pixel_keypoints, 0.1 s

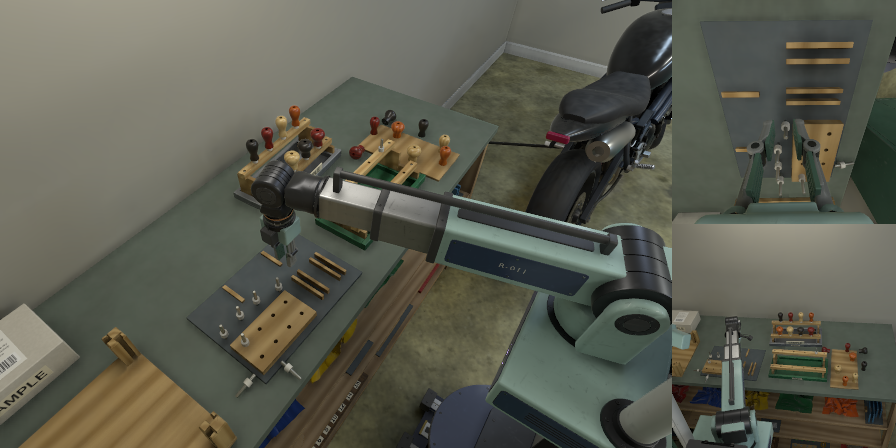R -119 76 967, 1 67 74, 82 42 -39, 24. Base. Camera 1732, -1 -68 -74

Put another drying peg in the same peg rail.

R435517489433560490447574490 B500500500
